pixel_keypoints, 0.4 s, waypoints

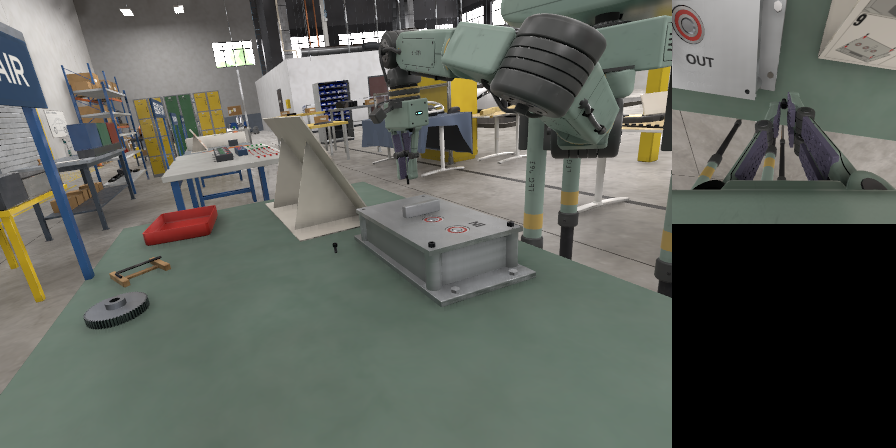R 162 -117 818, 13 94 31, -47 -21 86, 8. Base. Camera 1139, -12 -94 -30

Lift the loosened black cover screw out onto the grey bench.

R563363547566444550568441541 B500500500
